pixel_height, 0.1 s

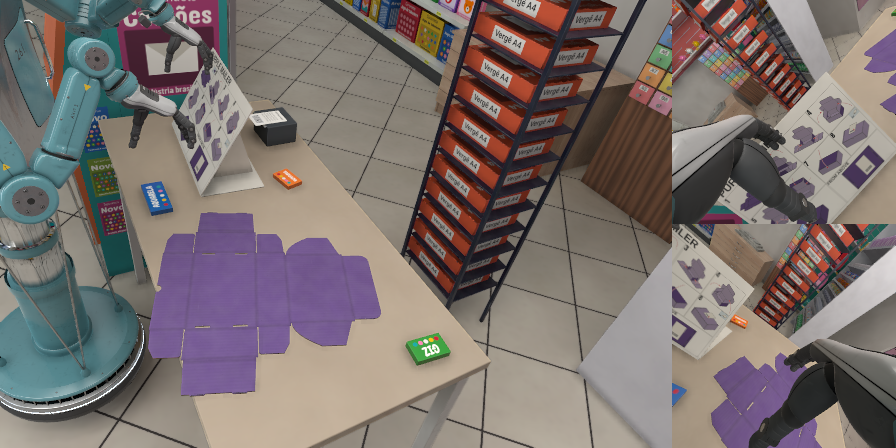R -306 597 929, 0 100 0, 95 0 30, 96, tips 15 -12 123, 21 106 124, 4 106 125. L -338 597 1314, -5 100 -2, -95 -5 -32, 91, tips 15 6 124, 21 -99 126, 4 -100 125. Base. Camera 897, 8 64 76, 99 -13 0

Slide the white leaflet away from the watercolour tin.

R161141299500500500500 L206066307496495511479t500487500i500512500m500512500
